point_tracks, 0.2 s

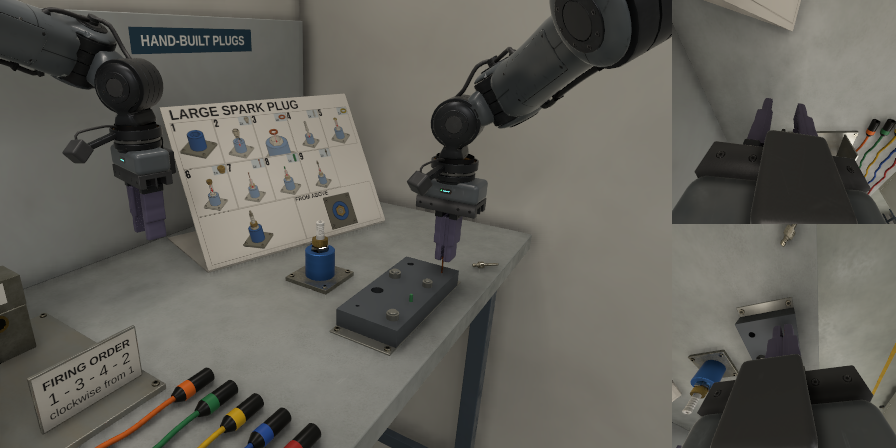R 176 44 789, -1 93 36, 82 21 -53, 4. L -284 4 748, -1 93 36, 69 27 -68, 33. Base. Camera 387, 1 -93 -36
0: (452.0, 178.4, 0.747)
1: (437.9, 248.7, 0.796)
2: (451.7, 252.3, 0.783)
10: (137.7, 147.7, 0.705)
11: (156.0, 230.3, 0.730)
12: (141.1, 221.0, 0.766)
base: (0.000, 0.000, 0.000)

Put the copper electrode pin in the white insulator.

0: (450.5, 169.7, 0.742)
1: (437.4, 241.3, 0.790)
2: (449.2, 244.2, 0.779)
10: (137.9, 147.7, 0.705)
11: (156.2, 230.3, 0.730)
12: (141.3, 220.9, 0.766)
